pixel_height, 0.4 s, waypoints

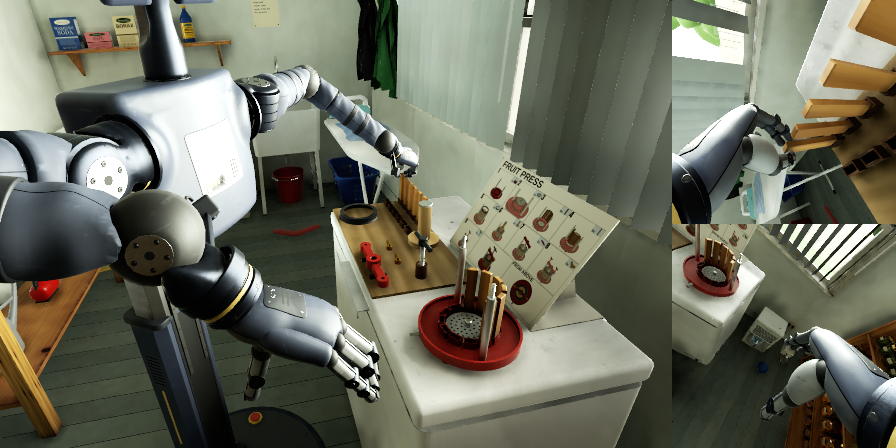R -45 341 301, 0 100 0, 99 0 16, 96, tips 15 -12 123, 21 106 124, 4 106 125, -13 107 122, -28 104 102. L 218 537 1399, -12 79 60, -98 0 -19, 14, tips 15 -32 124, 24 -61 125, 6 -62 125, -10 -40 66, -22 -40 59. Base. Camera 667, -2 46 89, 100 5 0

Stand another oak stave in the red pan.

R308380326 L402177116500500500486t500494500i500507500m500507500r500500500l500500500 B500500500
